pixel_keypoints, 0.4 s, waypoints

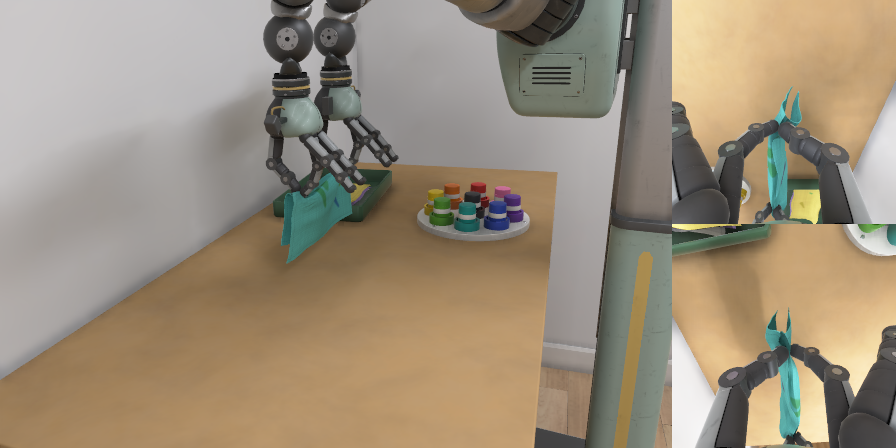R 6 -119 1159, 4 95 32, 93 8 -35, 0, tips 0 -4 142, 23 102 129, 0 13 148, -23 102 129. L -65 -63 990, 3 95 32, -93 -9 36, 0, tips 0 3 141, 23 -103 129, 0 -13 148, -23 -103 129. Base. Camera 443, -4 -94 -33

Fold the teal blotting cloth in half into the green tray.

R500314498496407499509408497t500507496i500501499m500492497r500500500 L456333497455441498466443498t500494497i500500500m500509497r500500500 B499501500
